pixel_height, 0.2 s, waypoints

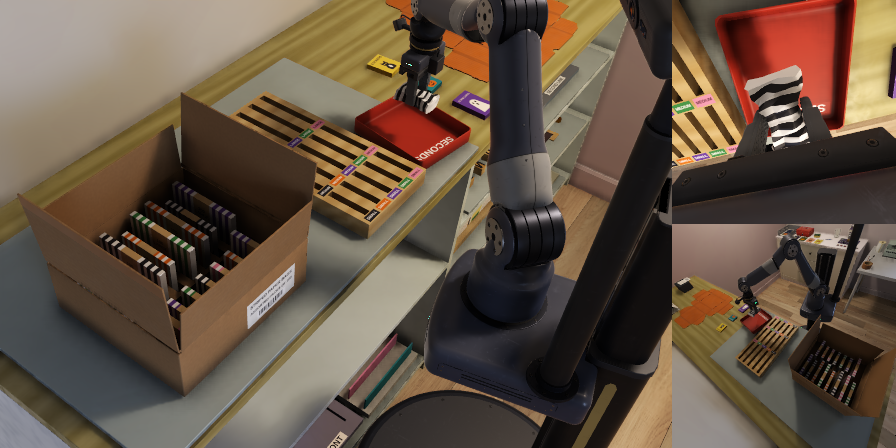R 240 983 1428, 0 100 0, 59 0 81, 40. Base. Camera 1121, 4 70 71, 100 -6 0

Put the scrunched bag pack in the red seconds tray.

R415095134500502500499 B500500500
